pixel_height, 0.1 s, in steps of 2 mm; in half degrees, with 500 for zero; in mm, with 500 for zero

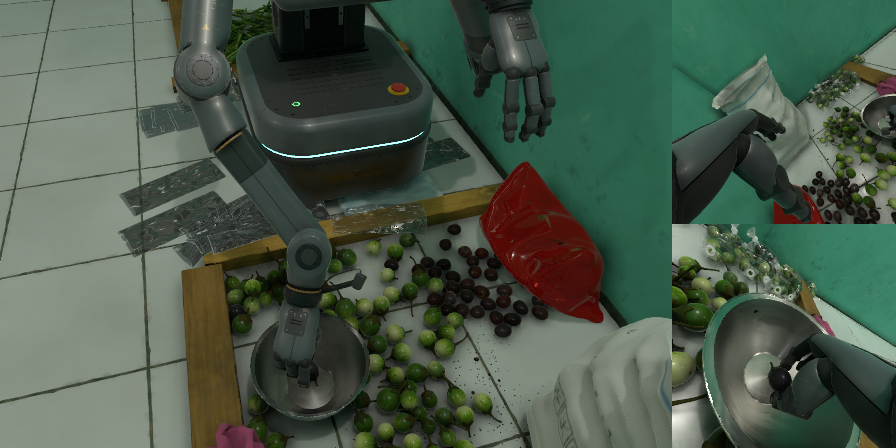R -46 853 495, 0 100 0, -25 0 -97, 12, tips 18 27 123, 25 66 125, 6 45 64, -14 43 57. L 245 434 684, 0 100 0, -28 0 96, 96, tips 17 13 122, 29 -106 123, 6 -107 125, -18 -107 121. Camera 883, 1 70 71, 100 -1 0

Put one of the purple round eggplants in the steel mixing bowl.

R303369015500500500496t500502500i499497500m500500502r500499502
